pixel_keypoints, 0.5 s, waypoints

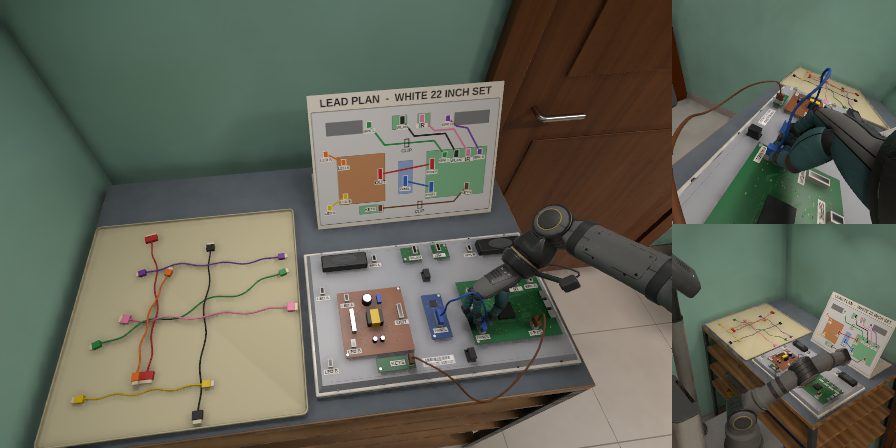R 272 183 736, -2 90 44, -99 3 -11, 3, tips 13 30 104, 18 45 106, 3 46 105. Base. Camera 1601, 0 -59 -81

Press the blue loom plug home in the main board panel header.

R657561495648643495640643496t504533481i498477487m501489494 B500500500
